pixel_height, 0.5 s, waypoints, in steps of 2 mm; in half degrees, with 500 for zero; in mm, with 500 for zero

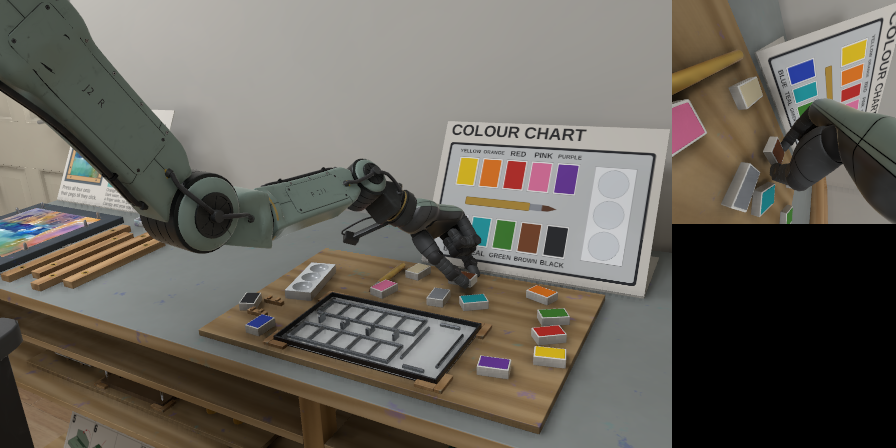R 200 482 1043, 53 76 -37, 58 -2 81, 13, tips 20 33 148, 20 77 150, 8 53 77, -13 50 70. Camera 1348, -3 33 94, 100 8 0

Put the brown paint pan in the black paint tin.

R452266446500472500487t501509498i501491497m500501499r500503498
